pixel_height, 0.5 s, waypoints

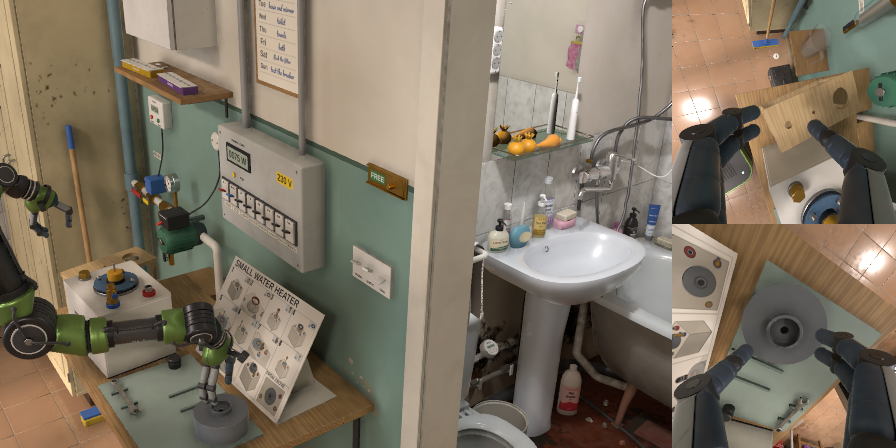R -271 1083 1486, 0 100 0, -35 0 -94, 68, tips 0 -43 146, 12 42 147, -12 42 147. L -830 907 2040, 13 92 36, 93 -24 29, 52, tips 0 35 146, 12 -34 147, -12 -34 146. Base. Camera 1207, 0 40 92, 100 -1 0

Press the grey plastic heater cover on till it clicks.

R219388124500500500501t500500500i500500500m500500500 L044222297495492502499t500500499i500500500m500499500 B500499500
